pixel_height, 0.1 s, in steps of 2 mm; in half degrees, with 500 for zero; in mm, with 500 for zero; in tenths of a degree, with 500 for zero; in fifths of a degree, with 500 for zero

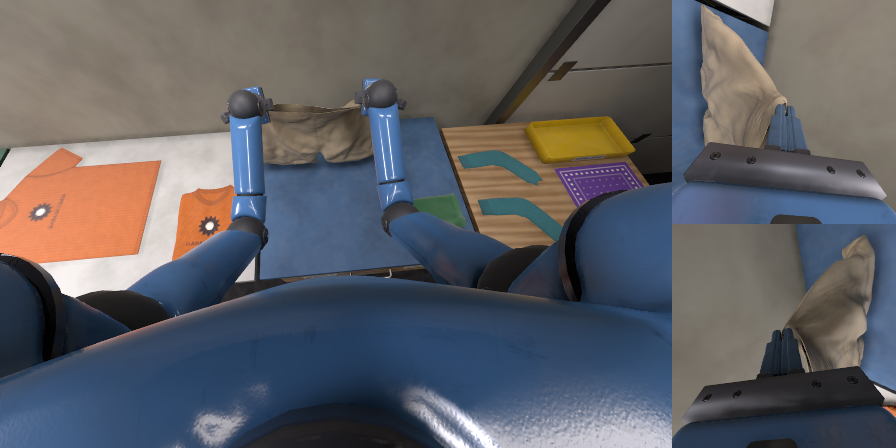R 97 540 688, -8 63 77, -1 77 -63, 3. L -241 541 652, -8 63 77, -15 -77 62, 2. Base. Head -6 67. Camera 1724, 0 92 39, 100 0 0

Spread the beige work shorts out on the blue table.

R363109579496500500502 L265117579497500500498 B500500500
